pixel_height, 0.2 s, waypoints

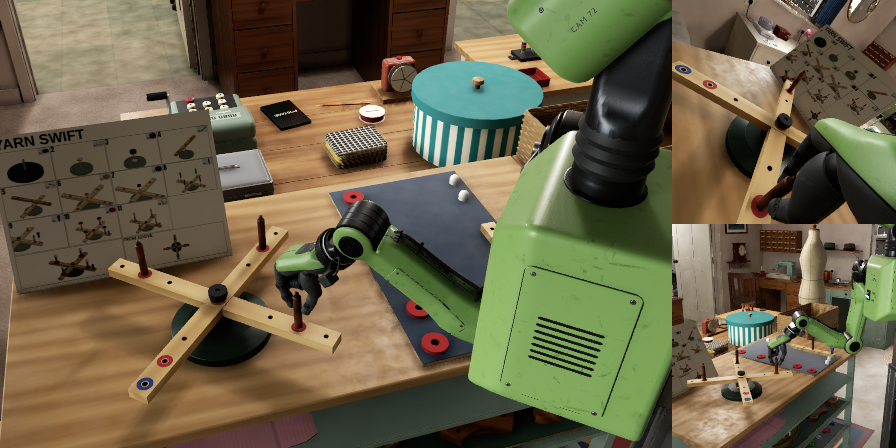R -57 820 864, -1 100 1, -83 -2 55, 6, tips 15 32 124, 15 61 125, 6 45 62, -10 43 55. Base. Camera 947, 0 60 80, 100 -1 0

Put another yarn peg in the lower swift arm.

R298303126500500500507t500496500i499506500m500499505r500498505 B500500500
